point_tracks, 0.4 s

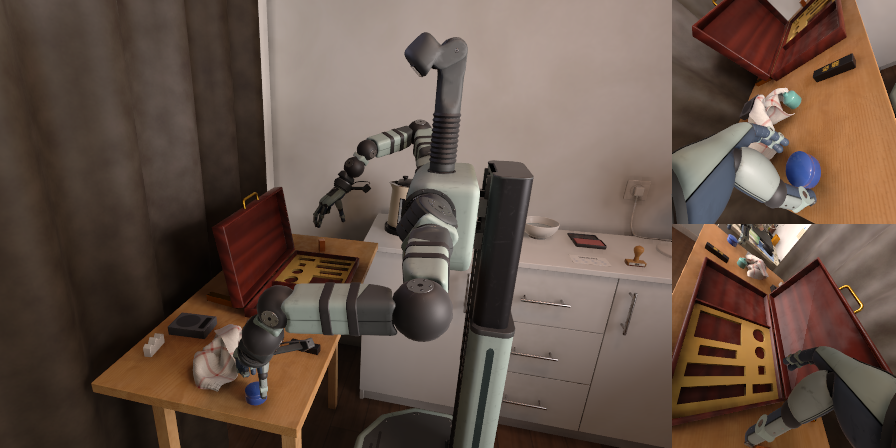R -18 -7 1428, -1 94 35, -86 17 -48, 81, tips 12 -10 103, 20 89 104, 5 90 105, -8 34 56. L -162 320 855, 0 94 34, 51 30 -81, 62, tips 13 -2 104, 20 -77 106, 5 -76 105, -8 -33 56. Base. Camera 637, 1 -94 -34
0: (329.9, 186.7, 1.386)
1: (342.4, 218.6, 1.452)
2: (316.6, 223.4, 1.404)
3: (0.012, -0.010, 0.103)
4: (0.020, 0.089, 0.104)
5: (0.005, 0.090, 0.105)
6: (-0.008, 0.034, 0.056)
10: (251.4, 330.3, 0.813)
11: (262.9, 393.2, 0.822)
12: (248.4, 369.0, 0.888)
13: (0.013, -0.002, 0.104)
14: (0.020, -0.077, 0.106)
15: (0.005, -0.076, 0.105)
16: (-0.008, -0.033, 0.056)
base: (0.000, 0.000, 0.000)

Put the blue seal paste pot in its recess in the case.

0: (330.0, 186.7, 1.386)
1: (342.4, 218.6, 1.452)
2: (316.6, 223.4, 1.404)
5: (0.005, 0.089, 0.105)
10: (251.9, 337.4, 0.819)
11: (263.2, 399.8, 0.827)
12: (248.7, 375.1, 0.894)
